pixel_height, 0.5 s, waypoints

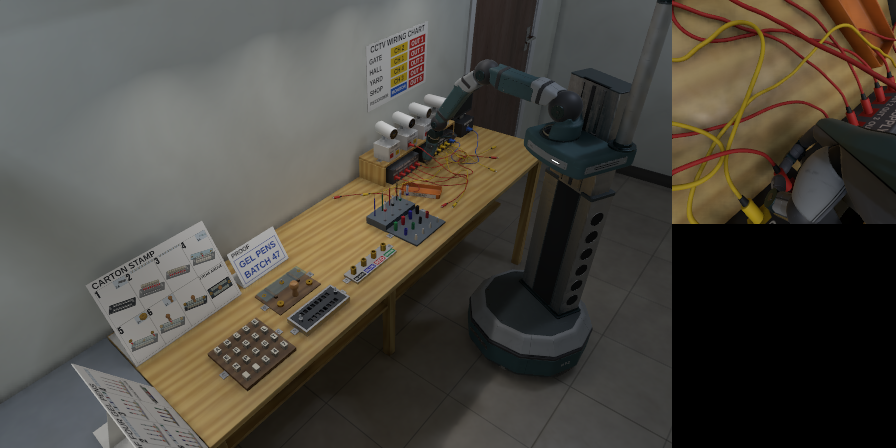R 392 1216 2167, 15 70 69, -54 65 -54, 1, tips 19 33 107, 19 54 110, 6 44 63. Base. Camera 1243, -4 59 81, 100 6 0

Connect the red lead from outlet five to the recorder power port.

R428156031501500501499t501516490i505479484m500501499 B500500500
